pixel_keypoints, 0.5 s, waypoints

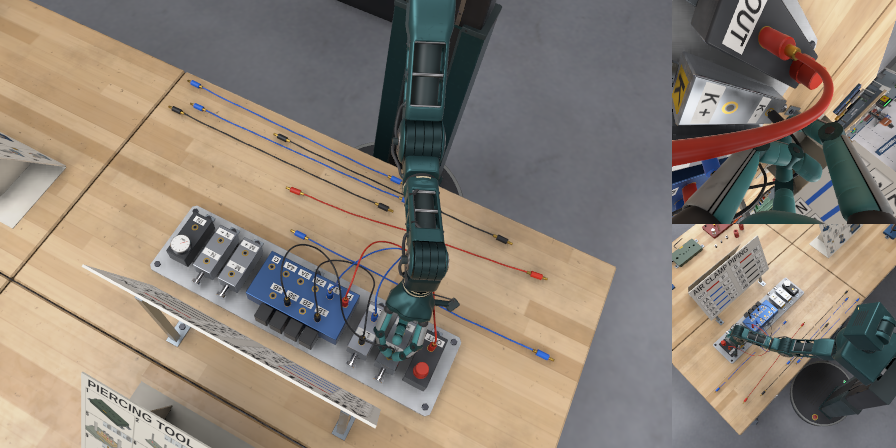R 113 253 1156, -27 90 34, -25 28 -93, 16, tips 0 29 104, 9 5 152, -8 4 151. Base. Camera 1233, 2 -44 -90

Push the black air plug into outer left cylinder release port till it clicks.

R573614510556685506554693518t500500502i488492493m513492494 B500500500
